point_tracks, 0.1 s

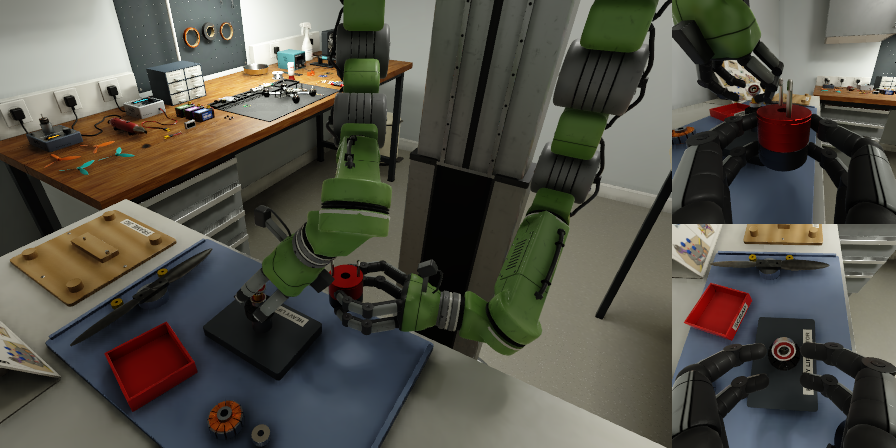R -113 106 622, -54 49 68, 48 -49 73, 33, tips 18 -24 131, 18 24 131, -18 24 131, -18 -24 131. L 20 110 660, -96 -16 24, 29 -53 79, 50, tips 19 32 146, 18 -34 146, -18 -34 146, -18 33 145. Base. Camera 549, 0 -83 -56
0: (299.6, 257.4, 0.539)
1: (252.9, 300.7, 0.602)
2: (273.4, 280.3, 0.641)
3: (0.018, -0.024, 0.131)
4: (0.018, 0.024, 0.131)
5: (-0.018, 0.024, 0.131)
6: (-0.018, -0.024, 0.131)
10: (419.3, 303.8, 0.631)
11: (352.5, 275.5, 0.688)
12: (341.4, 303.3, 0.632)
13: (0.019, 0.032, 0.146)
14: (0.018, -0.034, 0.146)
15: (-0.018, -0.034, 0.146)
16: (-0.018, 0.033, 0.145)
base: (0.000, 0.000, 0.000)

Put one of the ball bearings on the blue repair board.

0: (298.8, 260.2, 0.543)
1: (252.5, 302.9, 0.606)
2: (272.9, 282.5, 0.644)
10: (419.3, 303.6, 0.631)
11: (351.4, 278.0, 0.682)
12: (342.7, 300.0, 0.638)
13: (0.019, -0.008, 0.128)
14: (0.017, 0.022, 0.112)
15: (-0.018, 0.023, 0.114)
16: (-0.019, -0.021, 0.117)
